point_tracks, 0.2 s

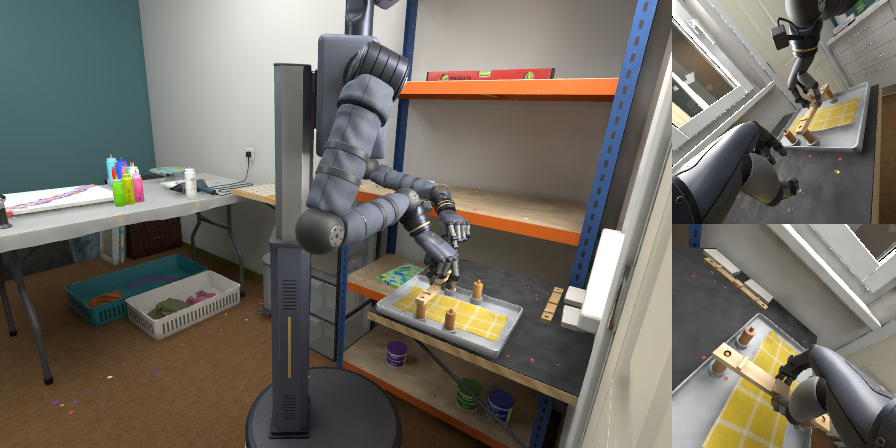R 262 149 936, -3 96 27, 80 18 -57, 17, tips 16 30 124, 24 62 125, 7 62 125, -10 43 56, -22 41 51. L 350 80 1118, 0 99 -15, -10 15 98, 21, tips 15 -22 124, 15 -72 125, 7 -43 74, -10 -40 66, -21 -39 60. Base. Camera 482, 4 -96 -29
0: (443.1, 236.5, 0.903)
1: (431.3, 279.5, 0.946)
2: (445.1, 283.4, 0.925)
3: (0.016, 0.030, 0.124)
4: (0.024, 0.062, 0.125)
5: (0.007, 0.062, 0.125)
6: (-0.010, 0.043, 0.056)
7: (-0.022, 0.041, 0.051)
10: (448.1, 210.6, 1.136)
11: (447.3, 249.9, 1.138)
12: (452.8, 248.9, 1.098)
13: (0.015, -0.022, 0.124)
14: (0.015, -0.072, 0.125)
15: (0.007, -0.043, 0.074)
16: (-0.010, -0.040, 0.066)
17: (-0.021, -0.039, 0.060)
base: (0.000, 0.000, 0.000)

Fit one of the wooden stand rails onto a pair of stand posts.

0: (443.1, 236.4, 0.903)
1: (433.8, 280.1, 0.942)
2: (442.5, 282.6, 0.929)
4: (0.024, 0.061, 0.125)
5: (0.007, 0.061, 0.125)
6: (-0.010, 0.044, 0.056)
7: (-0.021, 0.041, 0.051)
10: (448.1, 210.6, 1.136)
11: (447.4, 250.0, 1.138)
12: (452.8, 248.9, 1.098)
14: (0.014, -0.072, 0.125)
15: (0.007, -0.044, 0.074)
